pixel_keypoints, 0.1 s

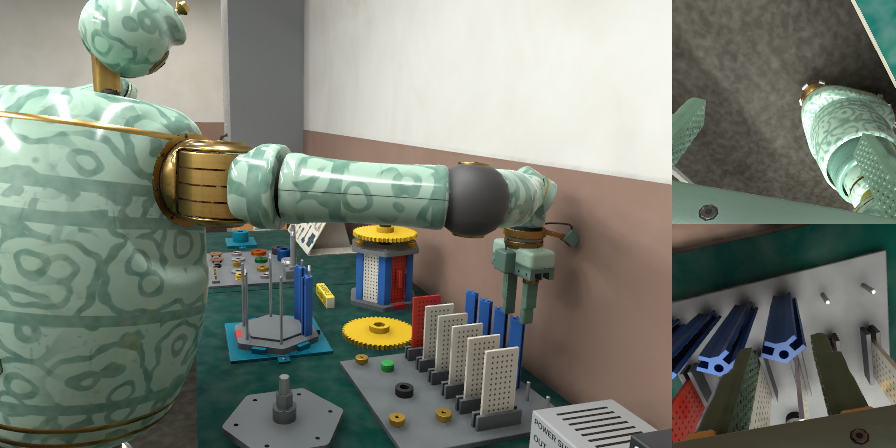R 318 154 935, -2 98 20, 29 19 -94, 40. L -517 -103 1284, -2 98 20, 83 13 -54, 110. Base. Camera 487, 1 -98 -20

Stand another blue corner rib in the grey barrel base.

R684544505668633505689651505 L283360500
